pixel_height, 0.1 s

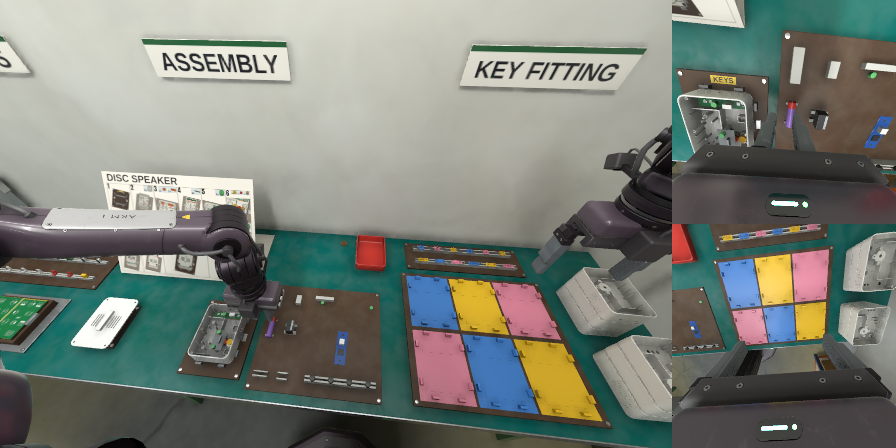R 392 342 236, 0 100 0, 99 0 -11, 110. L -177 590 274, 0 100 0, 100 0 -9, 24. Base. Camera 646, 0 71 70, 100 0 0

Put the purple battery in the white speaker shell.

R580268305 L269311050501500500500 B500500500
